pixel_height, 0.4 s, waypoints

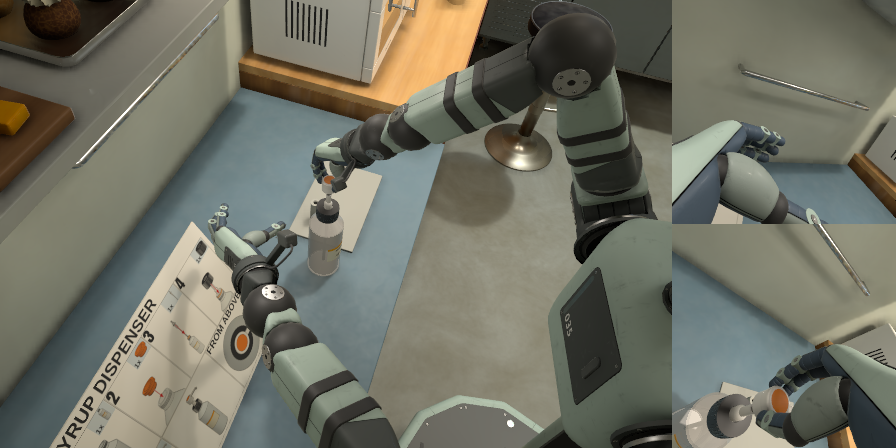R 34 720 660, 0 100 0, -66 0 75, 21, tips 12 21 104, 20 54 105, 5 55 106, -8 37 47. L -91 660 518, 26 34 90, 96 0 -28, 81, tips 13 9 104, 18 -88 104, 3 -88 106, -11 -88 102. Base. Camera 989, 5 79 61, 100 -7 0

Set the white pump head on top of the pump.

R328183266502500500485t502526491i498489496m500486494r500500500 L251218329t500500500i500499500m500500500r500500500 B500500500
